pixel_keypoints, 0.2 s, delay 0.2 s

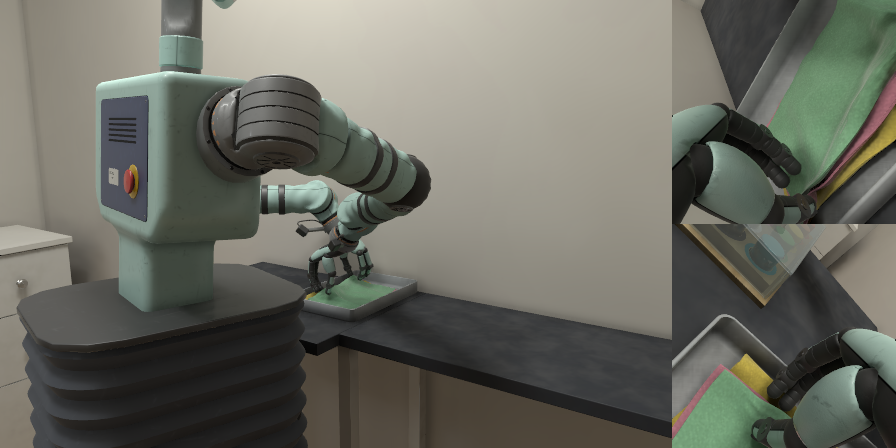R -29 144 1389, 2 98 18, -73 -11 67, 18, tips 13 24 105, 18 55 105, 4 55 105. L 47 120 1501, 10 92 38, -81 -15 57, 17, tips 13 -25 104, 17 -54 105, 4 -54 106. Base. Camera 429, -2 -98 -18

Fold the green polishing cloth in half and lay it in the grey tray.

R481514505489595504475590507t500500500i500500500m500500500 L513503502510568503525573500t500501500i500499500m500500500 B500500500
